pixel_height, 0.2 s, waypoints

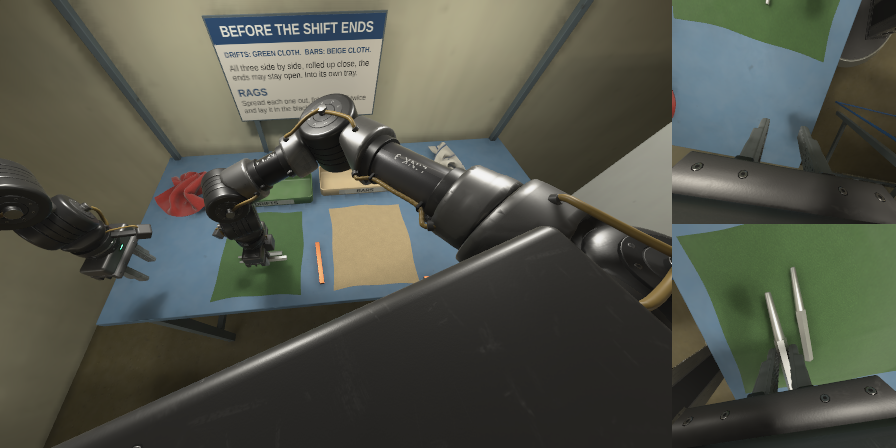R -209 617 272, 0 100 0, -10 0 99, 15. L -475 529 209, 0 100 0, 10 0 -100, 40. Base. Head -23 57. Camera 669, 0 84 54, 100 0 0

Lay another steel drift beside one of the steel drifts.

R261259045500500500492 L144267141 B500500500 E501500
